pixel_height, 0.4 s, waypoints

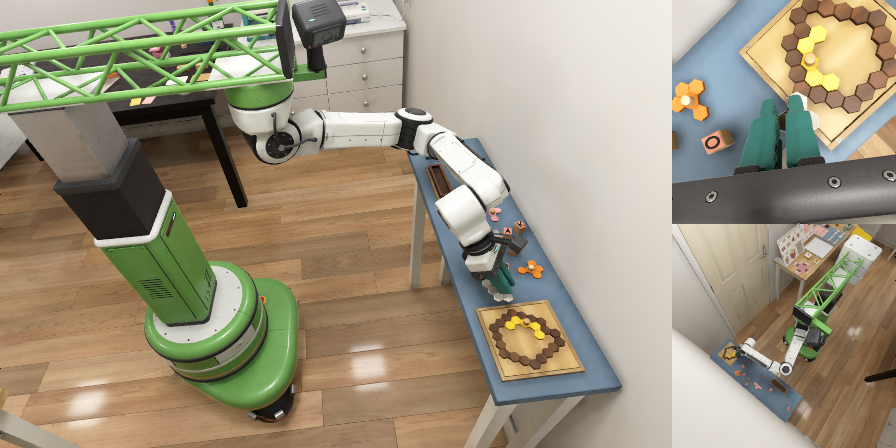R 299 758 496, 50 82 -27, -49 1 -87, 11. Base. Camera 834, -7 73 68, 100 10 0

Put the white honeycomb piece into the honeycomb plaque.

R520321069500530500489 B500500500
